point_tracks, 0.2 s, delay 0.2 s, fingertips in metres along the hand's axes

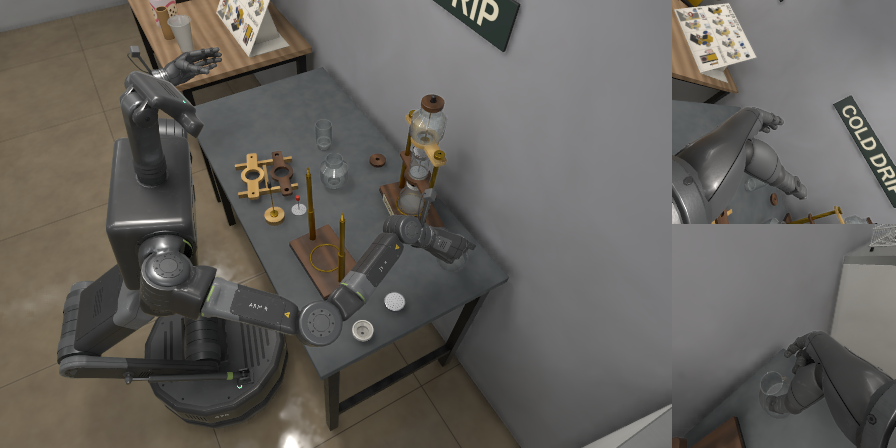R 328 41 1217, 40 -3 92, 82 45 -34, 47, tips 15 5 124, 15 89 125, 6 44 74, -10 40 66, -21 39 60. L -373 -485 1340, 99 0 -14, -9 74 -66, 96, tips 15 12 123, 21 -106 124, 4 -106 125, -13 -107 122, -28 -104 102. Base. Camera 1138, 0 -61 -79
0: (448.7, 241.0, 1.107)
1: (444.9, 232.3, 1.228)
2: (467.5, 243.7, 1.205)
3 thumb: (0.015, 0.005, 0.124)
4 index: (0.015, 0.089, 0.125)
5 middle: (0.006, 0.044, 0.074)
6 ring: (-0.010, 0.040, 0.066)
7 little: (-0.021, 0.039, 0.060)
10: (172.1, 62.5, 1.357)
11: (204.4, 70.4, 1.302)
12: (215.1, 50.7, 1.378)
13 thumb: (0.015, 0.012, 0.123)
14 index: (0.021, -0.106, 0.124)
15 middle: (0.004, -0.106, 0.125)
16 ring: (-0.013, -0.107, 0.122)
17 little: (-0.028, -0.104, 0.102)
base: (0.000, 0.000, 0.000)

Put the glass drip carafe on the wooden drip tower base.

0: (447.4, 244.0, 1.116)
1: (443.8, 235.1, 1.237)
2: (466.2, 246.5, 1.214)
4 index: (0.015, 0.090, 0.125)
5 middle: (0.007, 0.044, 0.075)
6 ring: (-0.010, 0.040, 0.065)
7 little: (-0.021, 0.039, 0.059)
10: (172.0, 62.5, 1.357)
11: (204.4, 70.4, 1.301)
12: (215.1, 50.7, 1.378)
